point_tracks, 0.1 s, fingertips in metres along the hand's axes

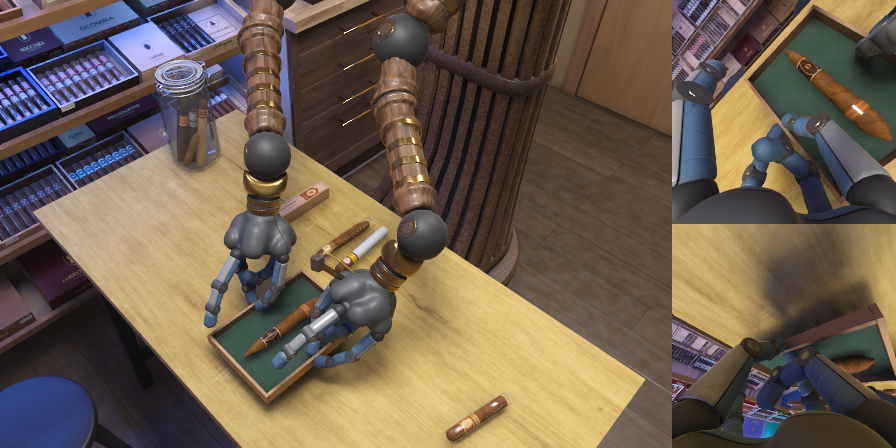R -151 143 1116, -12 92 36, 77 31 -56, 1, tips 0 -8 179, -26 0 113, 0 12 180, -109 0 179. L -31 226 1035, -60 74 30, -61 -67 43, 2, tips 0 9 178, 110 0 179, 0 -13 180, 26 0 113. Camera 1703, 0 -70 -71
0: (259.7, 240.3, 1.072)
1: (251.5, 296.0, 1.122)
2: (259.2, 300.2, 1.110)
3 thumb: (0.000, -0.008, 0.179)
4 index: (-0.026, 0.000, 0.113)
5 middle: (0.000, 0.012, 0.180)
6 ring: (-0.109, 0.000, 0.179)
10: (359.3, 303.9, 0.999)
11: (313.6, 346.6, 1.040)
12: (321.0, 356.1, 1.030)
13 thumb: (0.000, 0.009, 0.178)
14 index: (0.110, 0.000, 0.179)
15 middle: (0.000, -0.013, 0.180)
16 ring: (0.026, 0.000, 0.113)

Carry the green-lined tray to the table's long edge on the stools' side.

0: (254.5, 234.1, 1.073)
1: (246.9, 290.3, 1.122)
2: (254.2, 294.3, 1.110)
3 thumb: (0.000, 0.000, 0.174)
4 index: (-0.026, 0.000, 0.114)
5 middle: (0.000, -0.001, 0.173)
10: (352.3, 296.9, 1.000)
11: (307.1, 340.0, 1.041)
12: (313.7, 348.7, 1.032)
13 thumb: (0.000, 0.004, 0.176)
15 middle: (0.000, 0.000, 0.173)
16 ring: (0.026, 0.000, 0.114)
